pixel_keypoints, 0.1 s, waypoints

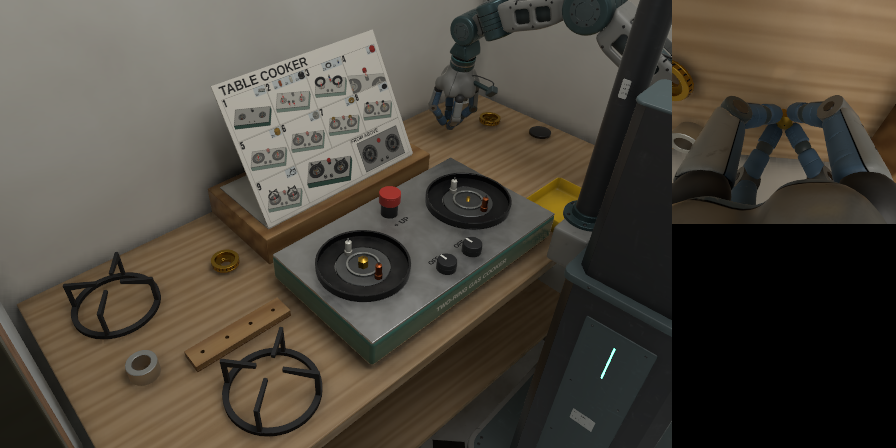R 301 -276 1524, -4 69 72, -100 -3 -3, 13, tips 0 -16 157, 18 0 157, 0 16 157, -17 0 157. Base. Camera 832, -2 -77 -64

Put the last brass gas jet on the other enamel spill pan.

R627295441621357444613358444t500511494i482500490m500482490r516500491 B500500500
